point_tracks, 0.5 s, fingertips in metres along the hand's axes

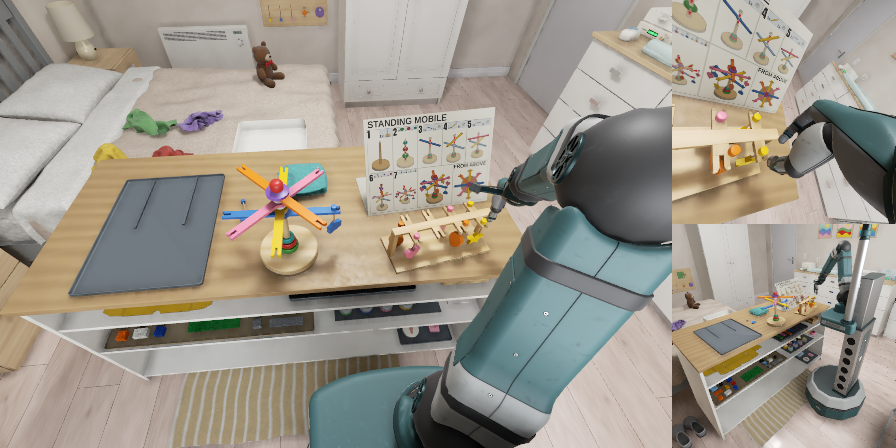R 404 -31 775, 1 63 78, 49 -68 54, 14, tips 15 26 124, 15 67 125, 6 43 74. Base. Head -6 50. Camera 1525, 0 -64 -77
0: (512.4, 176.2, 0.682)
1: (490.2, 215.3, 0.766)
2: (492.9, 206.7, 0.784)
3 thumb: (0.015, 0.026, 0.124)
4 index: (0.015, 0.067, 0.125)
5 middle: (0.006, 0.043, 0.074)
base: (0.000, 0.000, 0.000)
head: (-0.096, 0.873)

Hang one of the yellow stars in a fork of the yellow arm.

0: (505.0, 183.5, 0.711)
1: (484.4, 220.4, 0.796)
2: (487.1, 212.0, 0.814)
5 middle: (0.006, 0.044, 0.074)
head: (-0.097, 0.872)
